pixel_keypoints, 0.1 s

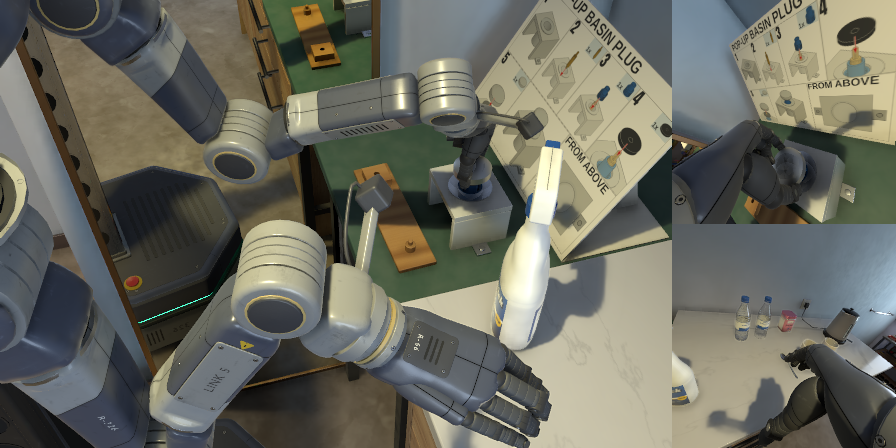R 128 143 673, 31 44 84, 88 20 -43, 96, tips 15 -12 123, 21 106 124, 4 106 125, -13 107 122, -28 104 102. L 205 -87 1090, 4 68 73, -45 66 -59, 34, tips 15 -13 124, 15 -79 125, 6 -44 72, -10 -40 64, -21 -39 58. Base. Camera 866, -4 -68 -73

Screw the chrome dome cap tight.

R614669500t500500500 L644315500626420508644404492t500483498i501516498m500500497r500500497l501499497 B500500500
